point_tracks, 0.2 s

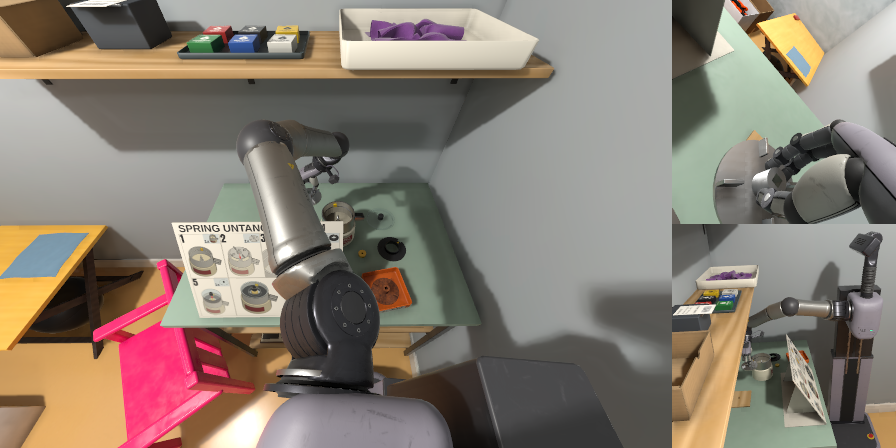R -94 -107 761, 0 62 78, -100 -6 5, 13, tips 12 26 104, 21 52 106, 5 52 105, -9 36 48. Base. Head -86 52. Camera 694, 0 -62 -79
0: (303.4, 162.2, 0.667)
1: (312.2, 191.8, 0.760)
2: (302.5, 191.3, 0.762)
3: (0.012, 0.026, 0.104)
4: (0.021, 0.052, 0.106)
5: (0.005, 0.052, 0.105)
6: (-0.009, 0.036, 0.048)
base: (0.000, 0.000, 0.000)
head: (-1.497, 0.900)

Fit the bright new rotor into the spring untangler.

0: (317.8, 167.4, 0.651)
1: (323.1, 196.6, 0.745)
2: (317.0, 197.2, 0.744)
3: (0.015, 0.047, 0.096)
4: (0.018, 0.040, 0.102)
5: (0.005, 0.042, 0.101)
6: (-0.008, 0.035, 0.048)
